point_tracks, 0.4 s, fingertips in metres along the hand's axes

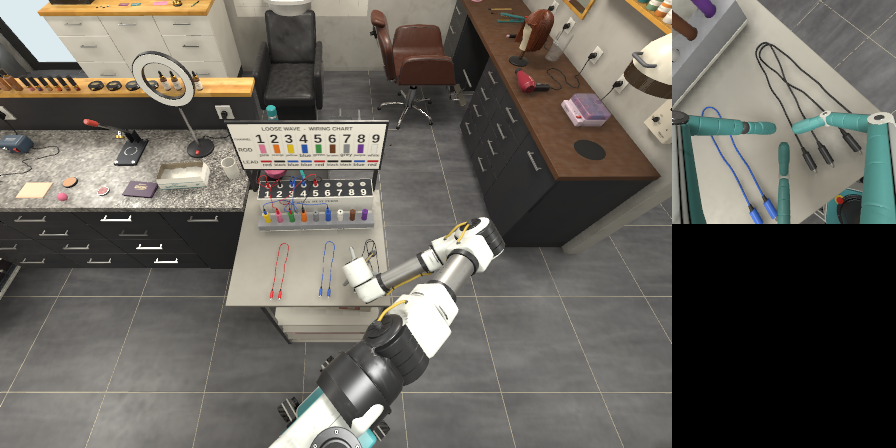R 94 189 1207, 9 13 99, 29 94 -15, 24, tips 0 -18 167, 16 10 167, -16 9 168. Base. Head -42 57. Camera 2043, 0 -53 -85
0: (356.9, 269.0, 1.089)
1: (355.8, 263.2, 1.211)
2: (359.1, 273.5, 1.204)
3 thumb: (0.000, -0.018, 0.167)
4 index: (0.016, 0.010, 0.167)
5 middle: (-0.016, 0.009, 0.168)
base: (0.000, 0.000, 0.000)
head: (-0.725, 1.003)

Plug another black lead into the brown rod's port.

0: (355.9, 270.1, 1.102)
1: (354.7, 270.8, 1.222)
2: (358.3, 280.7, 1.206)
3 thumb: (0.000, -0.019, 0.167)
4 index: (0.016, 0.010, 0.168)
head: (-0.723, 1.003)
